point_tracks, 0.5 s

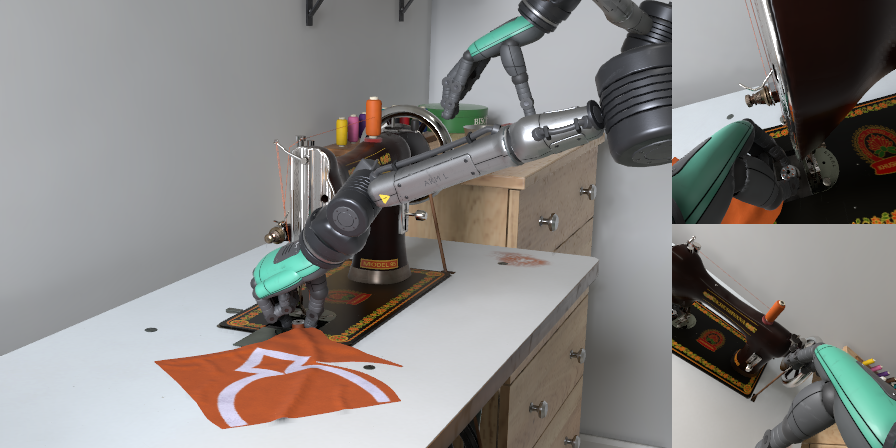R 210 -152 1468, -1 98 21, -91 -10 41, 96, tips 15 -12 123, 21 106 124, 4 106 125, -13 107 122, -28 104 102. L -48 117 1315, 12 81 58, 95 8 -30, 7, tips 16 -31 125, 15 -61 126, 7 -44 63, -10 -43 57, -22 -42 52. Camera 399, 1 -98 -21
0: (492.1, 22.9, 1.443)
1: (529.9, 114.2, 1.444)
2: (448.1, 109.5, 1.492)
3: (0.015, -0.012, 0.123)
4: (0.021, 0.106, 0.124)
5: (0.004, 0.106, 0.125)
6: (-0.013, 0.107, 0.122)
7: (-0.028, 0.104, 0.102)
10: (281.7, 240.3, 1.245)
11: (306.2, 319.5, 1.311)
12: (285.8, 317.2, 1.319)
13: (0.016, -0.031, 0.125)
14: (0.015, -0.061, 0.126)
15: (0.007, -0.044, 0.063)
16: (-0.010, -0.043, 0.057)
17: (-0.022, -0.042, 0.052)

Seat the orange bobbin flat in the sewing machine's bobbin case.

0: (492.1, 22.8, 1.443)
1: (529.9, 114.2, 1.444)
2: (448.1, 109.5, 1.492)
10: (282.0, 244.2, 1.247)
11: (303.9, 322.7, 1.313)
12: (288.6, 321.0, 1.319)
13: (0.016, -0.041, 0.122)
14: (0.017, -0.049, 0.122)
15: (0.007, -0.044, 0.064)
16: (-0.011, -0.042, 0.056)
17: (-0.021, -0.042, 0.052)
